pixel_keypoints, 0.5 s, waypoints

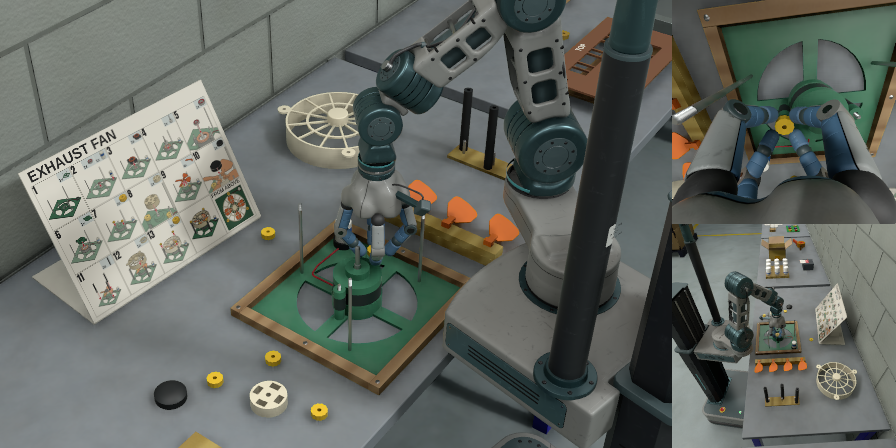R 65 39 1769, 1 78 63, -100 3 -3, 28, tips 0 -24 157, 23 0 157, 0 23 157, -23 0 157. Base. Camera 2024, 0 -78 -63

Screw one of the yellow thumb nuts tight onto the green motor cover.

R539448499547530502527538497t500507500i495500500m500494500r506500500 B500500500
